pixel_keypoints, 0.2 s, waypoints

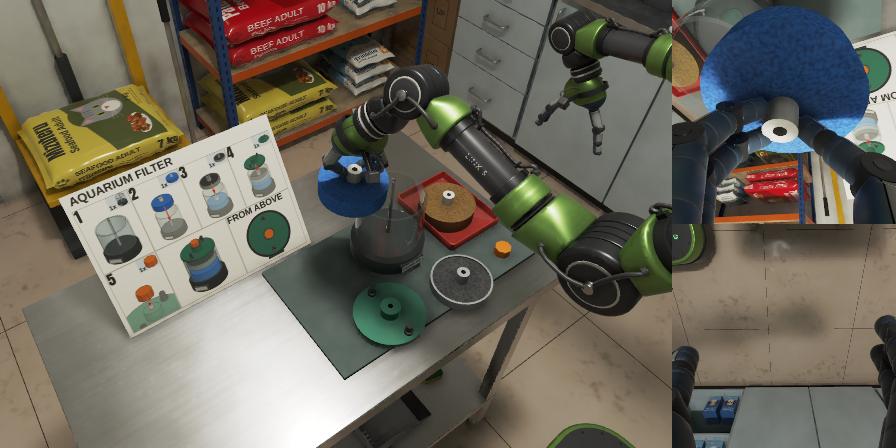R 543 -211 1315, 0 67 74, -65 -56 51, 126, tips 0 -75 146, 12 74 147, -12 74 147. L 30 -96 1003, -7 37 93, -98 13 -12, 16, tips 0 16 145, 12 -19 147, -12 -15 146. Base. Camera 966, 0 -67 -74

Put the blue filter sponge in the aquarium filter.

R747298500758386500705341500 L558344536541398532552396531t500495498i500508498m500503499 B500500500
